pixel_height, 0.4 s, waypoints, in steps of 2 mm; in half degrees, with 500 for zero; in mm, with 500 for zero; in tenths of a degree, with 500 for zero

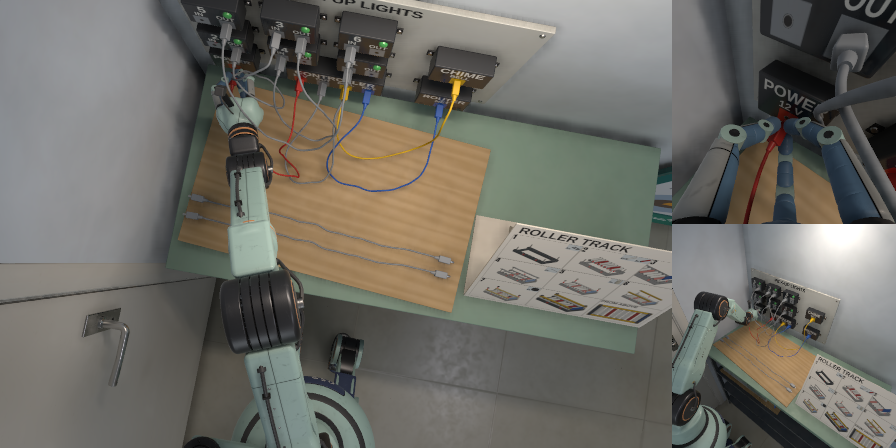R -194 1035 397, -18 40 90, 96 28 7, 9, tips 0 -13 147, 8 4 146, -13 9 148. Base. Camera 2015, 2 100 8, 100 -2 0

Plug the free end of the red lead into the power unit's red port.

R211087490500500500491t500503499i500501499m503496498 B500500500
